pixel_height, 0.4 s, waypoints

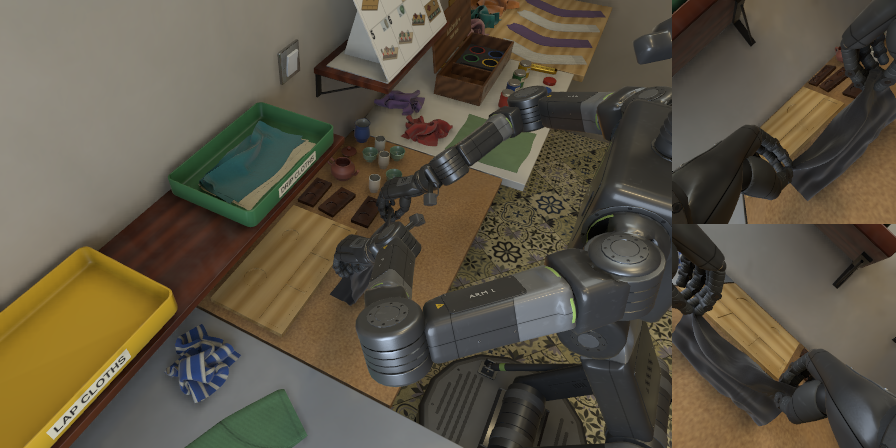R 141 914 907, -7 100 0, -94 -7 33, 0, tips 16 43 122, 21 57 125, 5 56 124, -12 53 121, -28 55 110. L 44 913 738, -3 100 7, 75 7 -66, 0, tips 16 -44 122, 21 -57 125, 4 -54 124, -13 -52 122, -27 -54 109. Base. Camera 1047, 0 72 70, 100 0 0

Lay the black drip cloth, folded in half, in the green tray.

R416241083499500496500t501510496i499493497m500498499r500500500l500500500 L383293083498500497500t501491496i500507498m500501500r500500500l500500500 B500500500
